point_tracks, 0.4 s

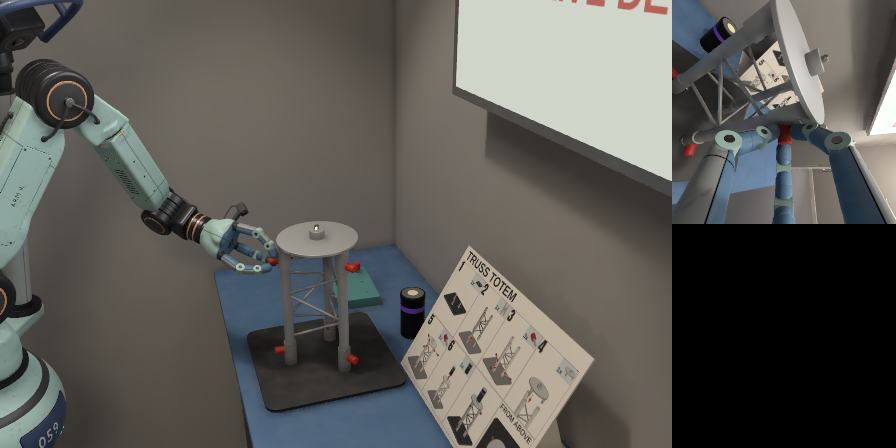R -136 74 1327, 90 39 -19, -12 -19 -97, 15, tips 0 -14 146, 13 9 147, -15 8 146. Base. Camera 858, -4 -92 -40
0: (217.3, 235.9, 1.350)
1: (270.2, 260.3, 1.344)
2: (266.4, 258.0, 1.310)
3: (0.000, -0.014, 0.146)
4: (0.013, 0.009, 0.147)
5: (-0.015, 0.008, 0.146)
base: (0.000, 0.000, 0.000)

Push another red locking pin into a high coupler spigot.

0: (202.7, 233.7, 1.342)
1: (256.9, 257.7, 1.344)
2: (251.4, 255.8, 1.299)
3: (0.000, -0.021, 0.146)
4: (0.018, 0.012, 0.146)
5: (-0.019, 0.011, 0.146)
